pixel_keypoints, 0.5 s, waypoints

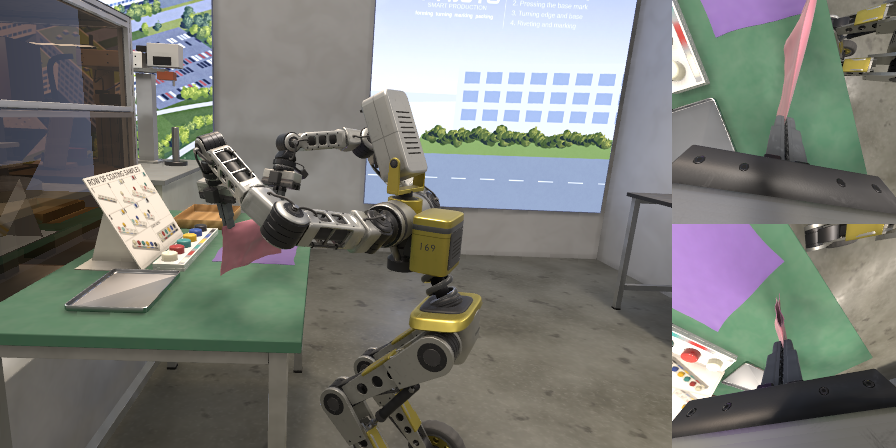R -180 -38 1398, -18 98 -4, 88 14 -46, 2. L -279 -3 1220, 9 88 47, 88 15 -46, 2. Base. Camera 460, 5 -97 -22

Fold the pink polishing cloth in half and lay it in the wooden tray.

R446421500435479502443481499 L383434500397498499388496501 B381516354
